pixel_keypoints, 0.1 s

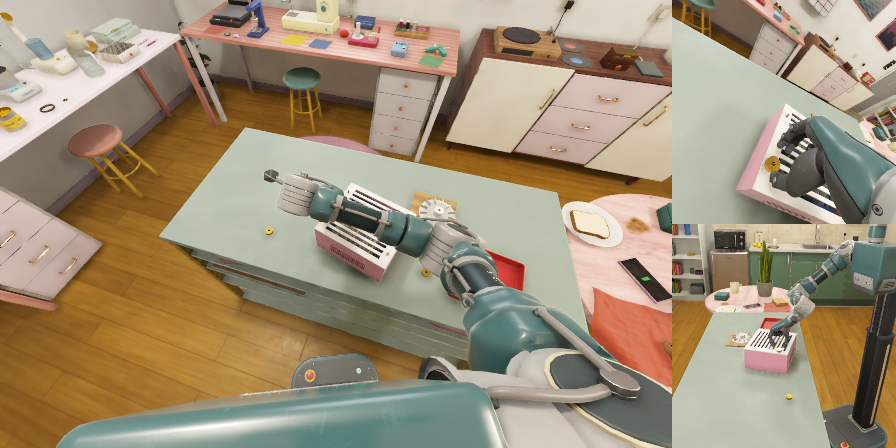R -28 -34 695, -1 52 85, 60 -68 43, 35, tips 15 22 125, 24 72 126, 6 72 125, -10 41 67, -22 39 60. Base. Head -5 58. Camera 728, 0 -53 -85

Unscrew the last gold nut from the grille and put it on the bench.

R488441504484489506494474500t500500500i500500500m500500500r500500499l501500500 B500500500 E501499
